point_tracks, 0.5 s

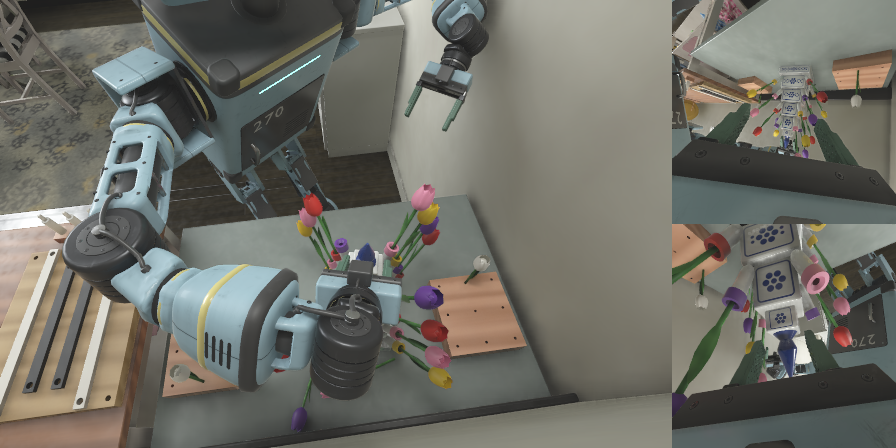R 50 69 534, 19 -31 93, -98 -10 17, 56. L 224 -259 796, -43 89 14, 83 45 -33, 90. Base. Camera 853, -3 -53 -85
0: (355.5, 304.0, 0.422)
1: (388.3, 267.5, 0.528)
2: (342.3, 261.7, 0.541)
10: (449.6, 70.7, 0.779)
11: (447.1, 125.4, 0.778)
12: (405.9, 109.9, 0.814)
base: (0.000, 0.000, 0.000)

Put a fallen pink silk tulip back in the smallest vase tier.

0: (334.0, 292.7, 0.363)
1: (382.4, 265.4, 0.467)
2: (331.6, 261.5, 0.487)
10: (449.6, 70.7, 0.779)
11: (447.0, 125.3, 0.778)
12: (405.9, 109.8, 0.814)
